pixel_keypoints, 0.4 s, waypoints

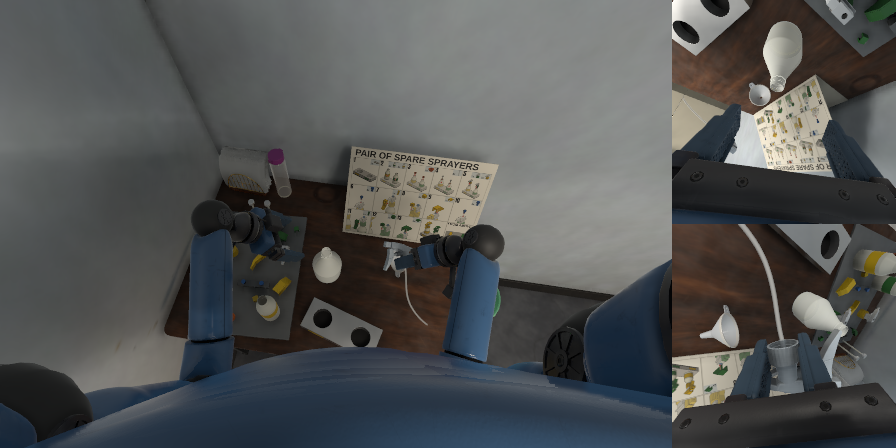R 176 98 816, -50 27 82, -85 5 -53, 32. L -111 36 792, 55 20 81, -36 -82 44, 93. Base. Camera 990, 0 -47 -88

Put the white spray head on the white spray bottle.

R582511456538507429533510443 L417507500 B500500500
